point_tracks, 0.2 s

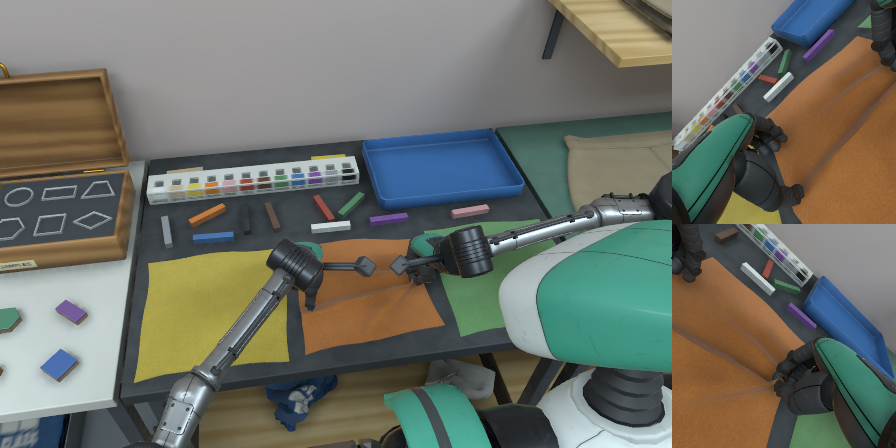R 154 104 987, -2 69 72, -24 -70 67, 0, tips 18 48 121, 24 59 125, 5 57 124, -12 53 122, -27 55 109. L -44 117 962, -1 69 72, 0 72 -69, 58, tips 15 -13 125, 21 -89 126, 4 -82 125, -12 -84 121, -27 -85 109. Base. Camera 1593, 1 -70 -72
0: (427.9, 235.5, 0.900)
1: (420.5, 283.6, 0.980)
2: (416.8, 275.2, 0.993)
3: (0.018, 0.048, 0.121)
4: (0.024, 0.059, 0.125)
5: (0.005, 0.057, 0.124)
6: (-0.012, 0.053, 0.122)
7: (-0.027, 0.055, 0.109)
10: (308.6, 243.5, 0.875)
11: (309.6, 305.7, 0.935)
12: (311.0, 270.9, 0.989)
13: (0.015, -0.013, 0.125)
14: (0.021, -0.089, 0.126)
15: (0.004, -0.082, 0.125)
16: (-0.012, -0.084, 0.121)
17: (-0.027, -0.085, 0.109)
base: (0.000, 0.000, 0.000)

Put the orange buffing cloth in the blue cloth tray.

0: (427.8, 235.7, 0.901)
1: (420.5, 283.8, 0.980)
2: (416.8, 275.4, 0.994)
3: (0.020, 0.073, 0.106)
4: (0.020, 0.040, 0.117)
5: (0.005, 0.048, 0.120)
6: (-0.012, 0.052, 0.122)
10: (308.6, 243.5, 0.875)
11: (309.6, 305.5, 0.935)
12: (311.0, 271.1, 0.988)
13: (0.015, -0.012, 0.124)
14: (0.021, -0.084, 0.125)
16: (-0.012, -0.083, 0.121)
17: (-0.028, -0.084, 0.109)
